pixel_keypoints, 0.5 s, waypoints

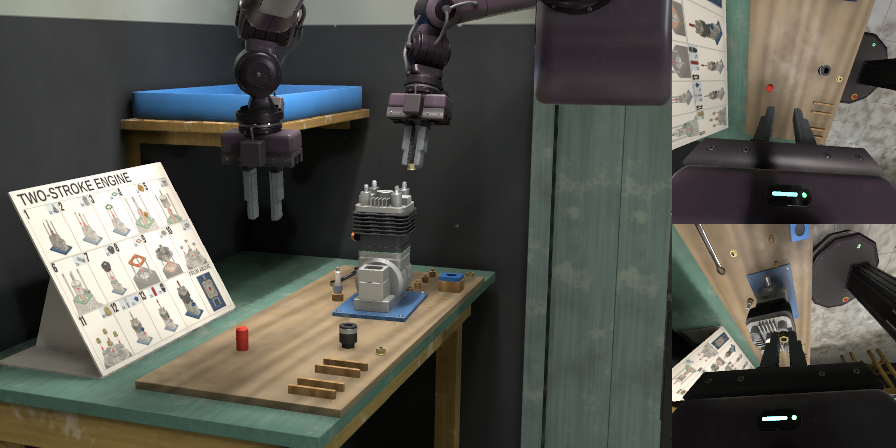R 140 -116 1835, -15 98 -14, 90 8 -42, 12. L -106 -20 1504, 3 96 27, 96 5 -29, 26. Base. Camera 475, 0 -98 -17

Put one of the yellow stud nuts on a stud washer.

R574318490563412487573414491 L425360500444479500415477500 B500500500
